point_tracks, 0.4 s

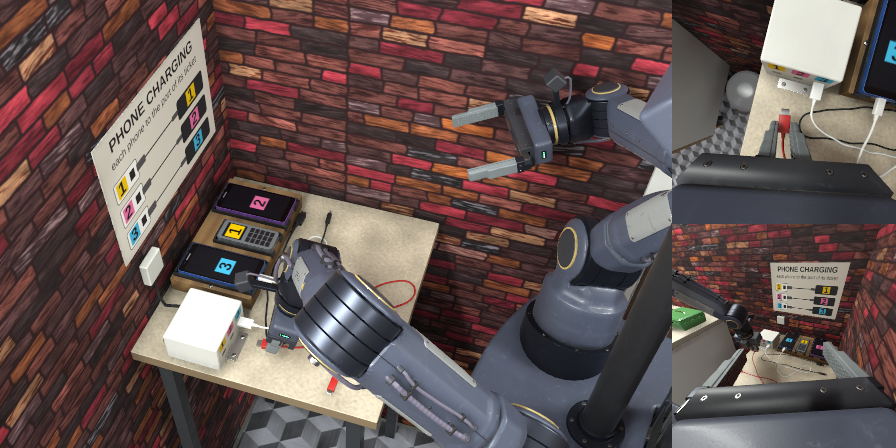R 209 -124 1229, -96 24 12, -11 -77 62, 110. L -104 197 1305, -31 61 73, 14 -73 67, 16. Camera 1997, 0 -68 -73
0: (541.6, 126.1, 1.215)
1: (475.7, 175.0, 1.189)
2: (457.9, 117.0, 1.270)
10: (292.6, 301.3, 1.218)
11: (275.4, 330.9, 1.317)
12: (271.3, 348.4, 1.293)

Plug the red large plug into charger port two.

0: (541.4, 126.2, 1.215)
1: (475.4, 175.1, 1.189)
2: (457.7, 117.0, 1.270)
10: (269.1, 302.0, 1.233)
11: (254.5, 332.2, 1.331)
12: (250.2, 341.5, 1.318)
